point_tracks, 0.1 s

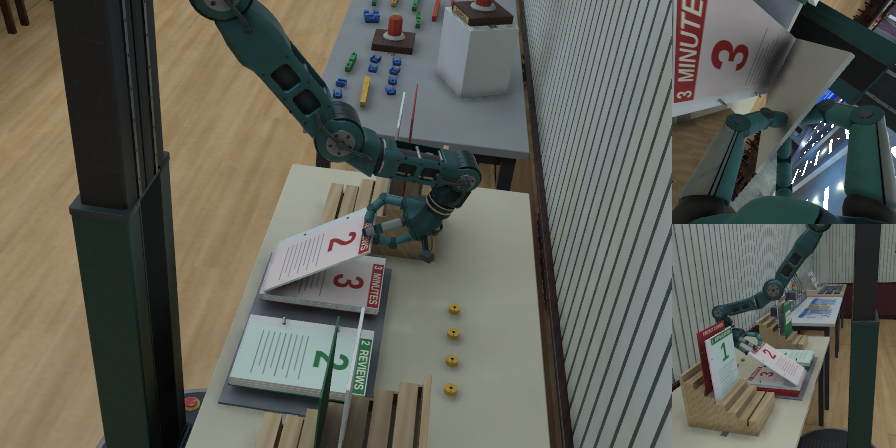R 63 16 1712, -90 26 35, -41 -78 -46, 21, tips 0 -3 146, 23 13 137, -23 13 138. Base. Camera 1900, 6 -82 -57
0: (420.3, 215.2, 1.669)
1: (369.7, 238.6, 1.721)
2: (361.9, 223.0, 1.702)
3: (0.000, -0.003, 0.146)
4: (0.023, 0.013, 0.137)
5: (-0.023, 0.013, 0.138)
base: (0.000, 0.000, 0.000)

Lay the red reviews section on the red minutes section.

0: (419.8, 218.0, 1.672)
1: (371.0, 243.3, 1.727)
2: (361.9, 227.1, 1.708)
3: (0.000, 0.015, 0.132)
4: (0.019, 0.012, 0.136)
5: (-0.019, 0.011, 0.137)
